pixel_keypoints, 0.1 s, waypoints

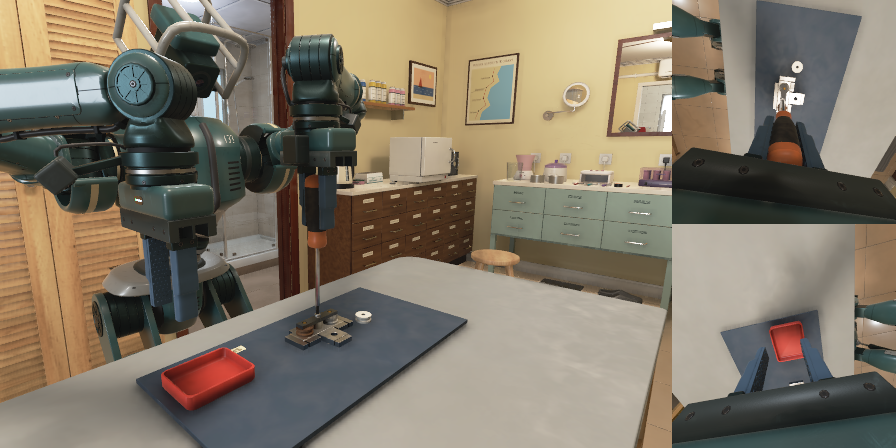R -169 79 412, 0 98 19, -74 -13 66, 45. L -25 -8 557, 1 98 18, 66 13 -74, 29. Base. Camera 279, 0 -98 -19

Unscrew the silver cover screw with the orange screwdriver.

R327439499354624500324599500 L477365506487495541473495471 B500500500
